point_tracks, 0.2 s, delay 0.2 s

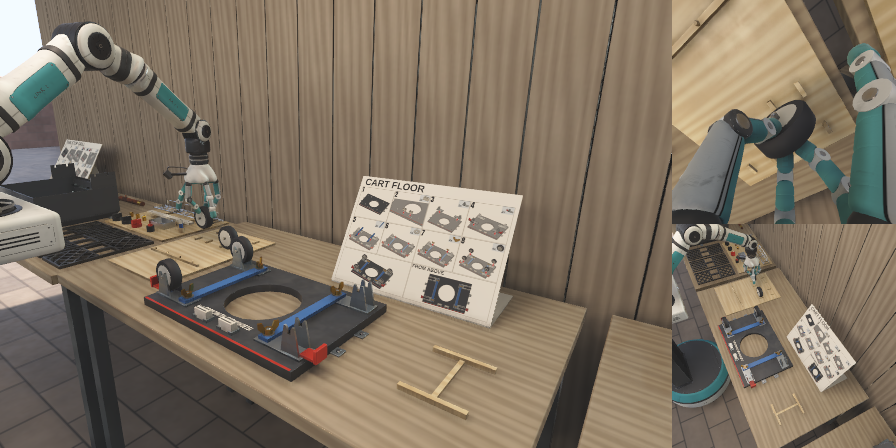R -439 -50 1396, -1 96 28, 60 -22 77, 21, tips 0 -18 146, 91 -30 144, 10 16 145, -10 16 146, -92 -30 144. Base. Camera 464, 1 -96 -28
0: (199.1, 171.6, 1.362)
1: (196.9, 208.9, 1.380)
2: (207.3, 206.5, 1.412)
3: (0.000, -0.018, 0.146)
4: (0.091, -0.030, 0.144)
5: (0.010, 0.016, 0.145)
6: (-0.010, 0.016, 0.146)
7: (-0.092, -0.030, 0.144)
base: (0.000, 0.000, 0.000)

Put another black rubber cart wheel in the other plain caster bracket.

0: (219.1, 157.5, 1.305)
1: (218.7, 196.1, 1.329)
2: (224.6, 194.9, 1.347)
3: (0.000, 0.013, 0.123)
4: (0.089, -0.029, 0.145)
5: (-0.002, -0.009, 0.127)
6: (0.002, -0.010, 0.127)
7: (-0.089, -0.029, 0.145)
